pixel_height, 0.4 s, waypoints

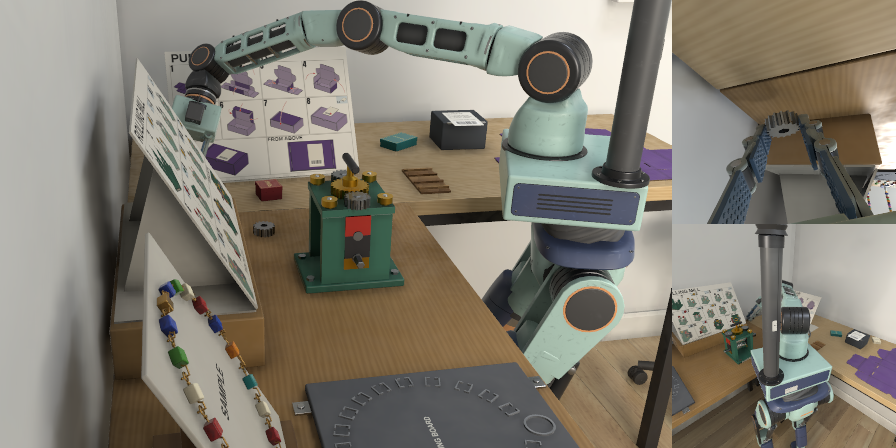R -299 565 1429, -17 72 -68, 97 25 3, 38. Base. Camera 633, 1 41 91, 100 -3 0

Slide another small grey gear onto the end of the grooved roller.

R197165109507451531462 B500500500
